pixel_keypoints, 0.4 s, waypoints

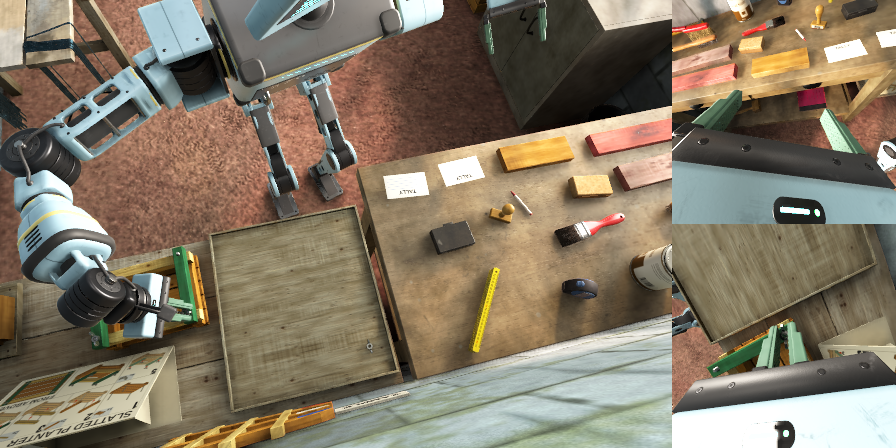R -309 180 803, 35 31 88, 0 94 -33, 12. L 458 -460 1003, 24 92 30, -93 13 33, 110. Base. Camera 964, 3 -33 -94

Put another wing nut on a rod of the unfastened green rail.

R304618512351623508349638513 B500500500
